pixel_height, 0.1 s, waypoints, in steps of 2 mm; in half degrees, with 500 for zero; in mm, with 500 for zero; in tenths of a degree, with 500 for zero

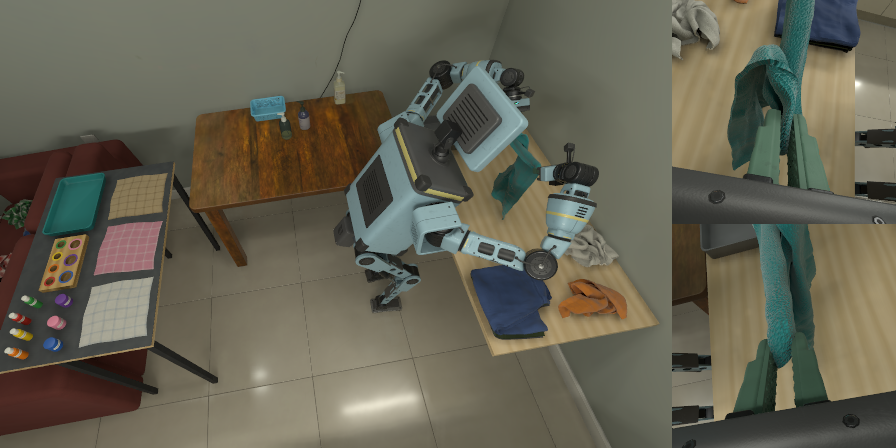R 719 1012 889, -9 69 71, 99 -2 14, 14. L 690 1017 1107, 10 69 -72, -99 0 -14, 8. Base. Camera 2207, -3 83 55, 100 4 0

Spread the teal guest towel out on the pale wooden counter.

R541166608503501501494 L515126605499500500499 B500500500
